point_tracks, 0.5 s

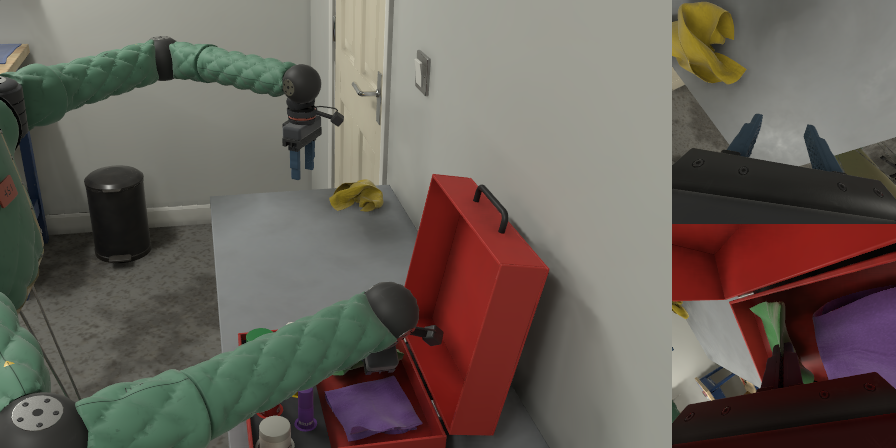R 53 218 1285, -11 43 89, 13 90 -42, 2. L -79 -130 1805, -1 89 45, -43 40 -81, 59. Base. Camera 831, 1 -90 -45
0: (377.9, 330.0, 1.178)
1: (365.6, 345.4, 1.290)
2: (367.5, 358.2, 1.280)
10: (301.2, 120.2, 1.751)
11: (294.0, 174.2, 1.773)
12: (309.3, 162.8, 1.836)
base: (0.000, 0.000, 0.000)

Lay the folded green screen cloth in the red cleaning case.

0: (380.1, 347.2, 1.163)
1: (366.8, 356.4, 1.278)
2: (368.6, 369.7, 1.270)
10: (301.2, 120.2, 1.751)
11: (294.0, 174.2, 1.772)
12: (309.3, 162.8, 1.836)
